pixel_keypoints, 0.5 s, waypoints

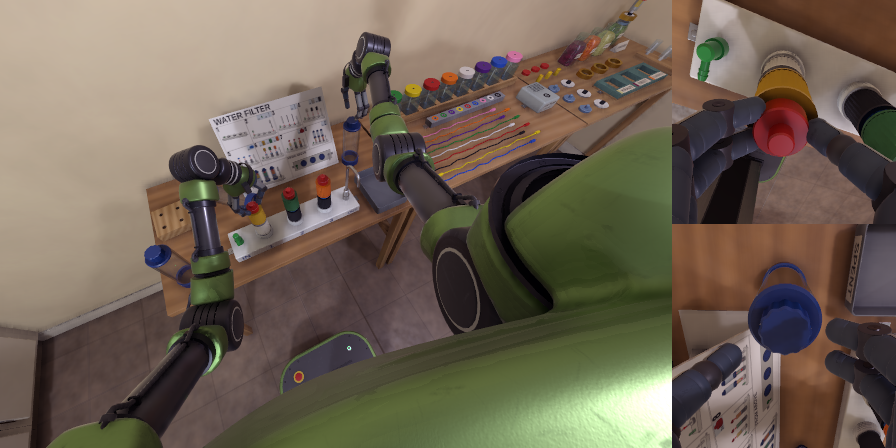R 62 -407 911, 0 50 87, 54 73 -42, 54, tips 0 -36 145, 12 35 146, -12 34 146. L -252 -56 763, -1 49 87, 73 -59 34, 25, tips 0 22 144, 12 -20 146, -12 -22 146. Base. Camera 831, 0 -50 -87

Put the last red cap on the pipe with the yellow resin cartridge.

R518279502509320504523339499t500500500i500500500m500501500 L402431498419466495411475501t500474489i500522491m500524491 B500500500
